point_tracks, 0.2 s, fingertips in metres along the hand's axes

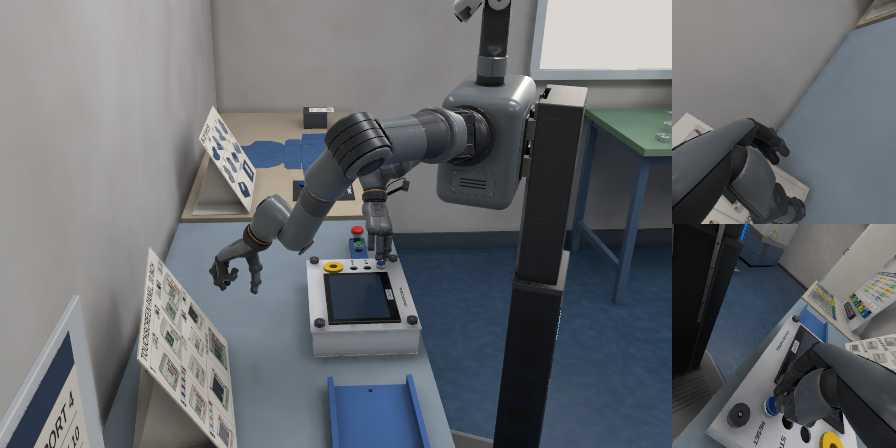R 120 79 1824, -1 91 41, 7 41 -91, 0, tips 17 44 122, 24 55 124, 6 53 123, -13 40 64. L -220 138 1591, 0 92 40, 94 14 -32, 57, tips 16 -10 124, 27 -83 125, 6 -83 125, -13 -40 66. Base. Camera 928, 1 -91 -41
0: (382.8, 211.1, 1.775)
1: (380.4, 251.7, 1.833)
2: (381.4, 255.2, 1.815)
3 thumb: (0.017, 0.044, 0.122)
4 index: (0.024, 0.055, 0.124)
5 middle: (0.006, 0.053, 0.123)
6 ring: (-0.013, 0.040, 0.064)
10: (235.3, 235.6, 1.543)
11: (253.4, 286.4, 1.578)
12: (223.4, 280.7, 1.603)
13 thumb: (0.016, -0.010, 0.124)
14 index: (0.027, -0.083, 0.125)
15 middle: (0.006, -0.083, 0.125)
16 ring: (-0.013, -0.040, 0.066)
base: (0.000, 0.000, 0.000)

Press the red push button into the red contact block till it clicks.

0: (382.6, 211.2, 1.775)
1: (380.2, 251.8, 1.833)
2: (381.2, 255.3, 1.815)
3 thumb: (0.017, 0.043, 0.124)
4 index: (0.024, 0.053, 0.125)
5 middle: (0.006, 0.051, 0.124)
6 ring: (-0.013, 0.041, 0.067)
10: (235.1, 235.8, 1.543)
11: (253.3, 286.7, 1.578)
12: (223.1, 280.9, 1.603)
14 index: (0.026, -0.084, 0.125)
15 middle: (0.006, -0.084, 0.125)
